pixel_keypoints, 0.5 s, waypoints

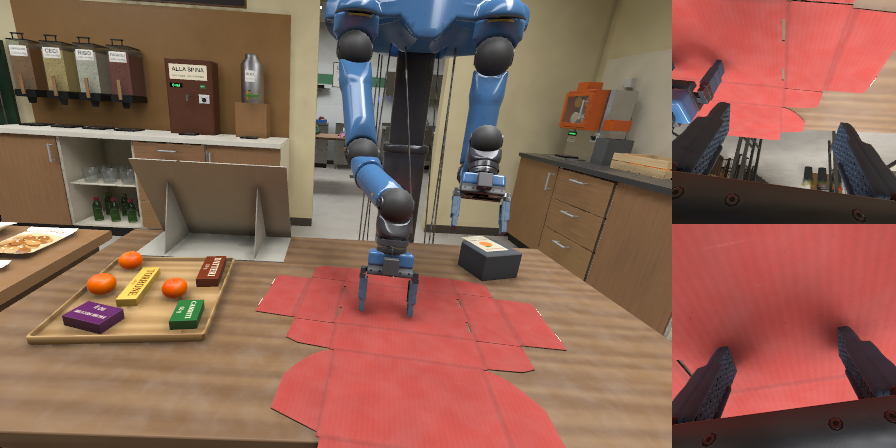R 108 182 755, -9 99 8, 99 9 -10, 93. L 325 5 791, -20 94 -27, 96 13 -23, 94. Base. Camera 424, 6 -95 -32

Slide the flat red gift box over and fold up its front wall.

R569549493536626494590636494 L644432498667508498614498498 B500500500
